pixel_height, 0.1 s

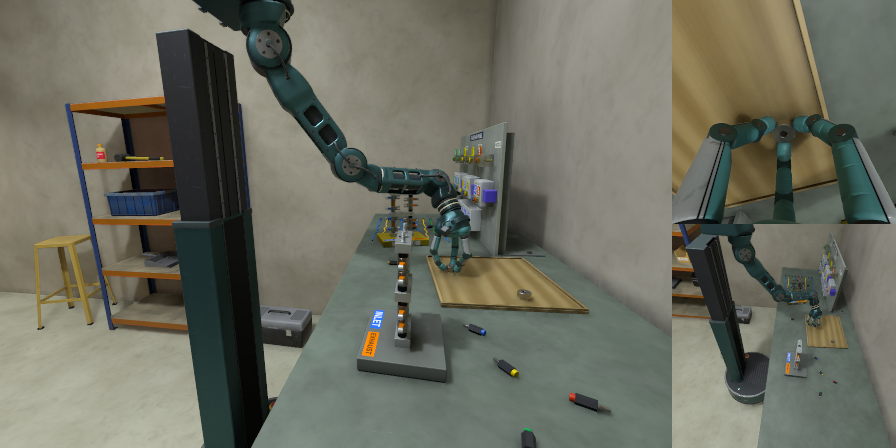R 321 314 873, 0 100 0, -49 0 87, 26, tips 0 -21 153, 18 11 153, -18 11 153. Base. Camera 342, -1 20 98, 100 3 0

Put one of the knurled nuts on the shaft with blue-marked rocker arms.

R450264027500500500484t500504498i493496497m507496497 B500500500
